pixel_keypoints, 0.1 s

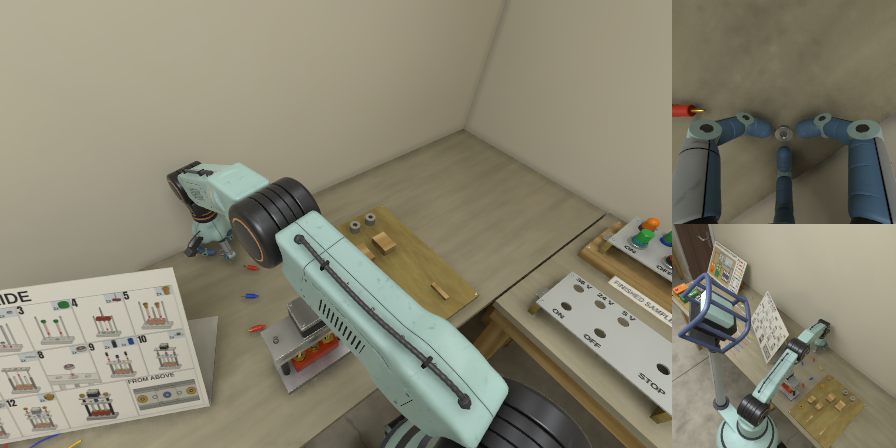R -313 78 879, 1 67 74, -72 -51 47, 30, tips 0 -23 132, 20 12 132, -19 12 132. Base. Camera 696, 0 -67 -74

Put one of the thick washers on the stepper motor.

R375499503393551501382533505t500500500i500500500m500500500
